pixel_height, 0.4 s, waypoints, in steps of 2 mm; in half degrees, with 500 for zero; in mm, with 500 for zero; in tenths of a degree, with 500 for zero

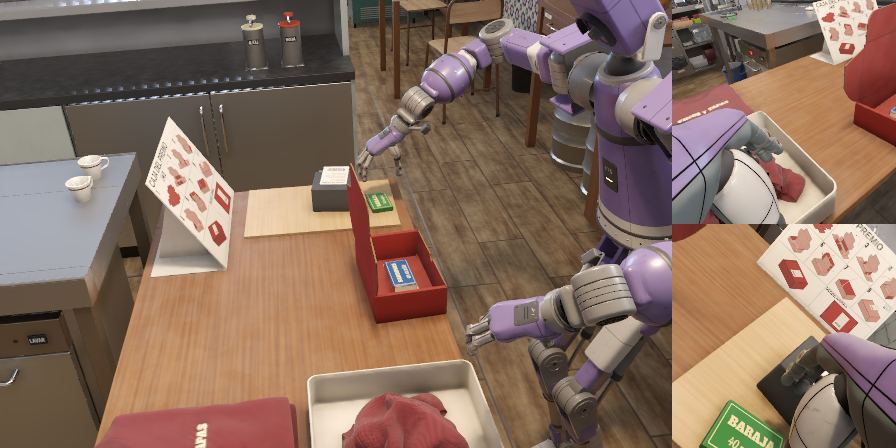R 79 834 1644, -2 100 7, -98 -1 -20, 83, tips 15 -2 124, 21 96 126, 4 95 125, -13 96 122. L 243 726 818, 8 91 41, 98 0 -20, 96, tips 15 12 123, 21 -106 124, 4 -106 126, -13 -107 122. Base. Camera 1764, -3 52 86, 100 6 0

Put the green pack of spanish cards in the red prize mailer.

R382200423500499499501t500501500i500499500m500499500r500500500 L510337519i500500500m500500500r500500500
